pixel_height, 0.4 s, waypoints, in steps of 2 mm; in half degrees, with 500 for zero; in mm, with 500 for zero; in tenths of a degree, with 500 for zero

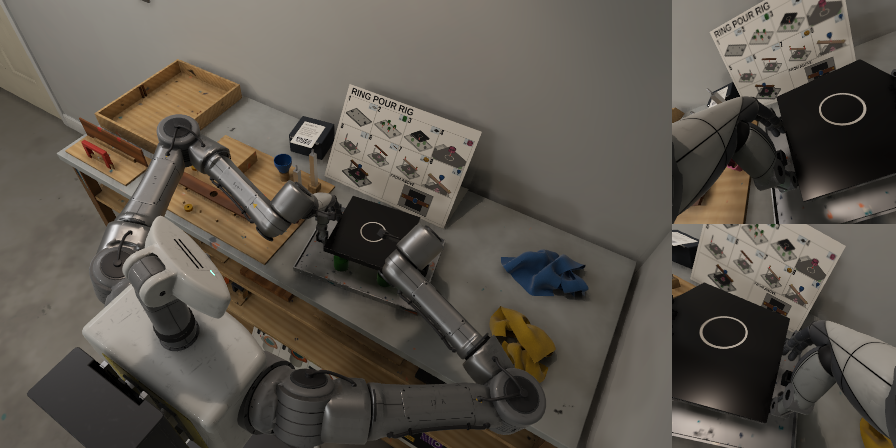R 180 1036 754, -19 98 8, 52 3 85, 73, tips 11 6 134, 25 96 135, 6 95 135, -11 43 71. L -17 1033 844, 18 98 -8, -31 -2 -95, 68, tips 12 -9 134, 22 -93 135, 7 -95 135, -11 -44 70. Base. Camera 2002, 0 77 64, 100 0 0

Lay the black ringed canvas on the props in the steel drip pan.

R404259475501498500499t500500500i503498500m500500500r500500499 L332232476500501499503t500502501i504499500m500501500r500500500 B500500500
